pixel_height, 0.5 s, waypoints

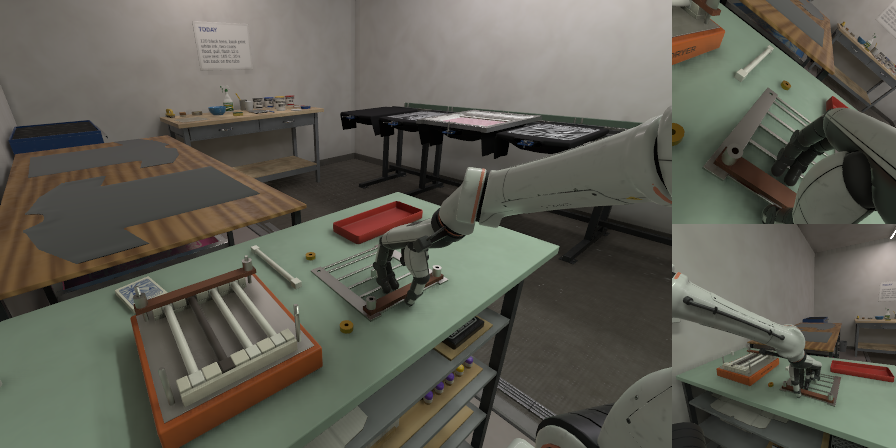R 130 445 612, -1 100 3, -57 -4 82, 36, tips 22 38 176, 34 96 178, 9 95 178, -14 59 83, -31 58 75. Base. Camera 468, -1 42 91, 100 2 0

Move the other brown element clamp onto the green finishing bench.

R392257104501500500503t500498501i500501500m500502500r500498510l501497509 B500500500
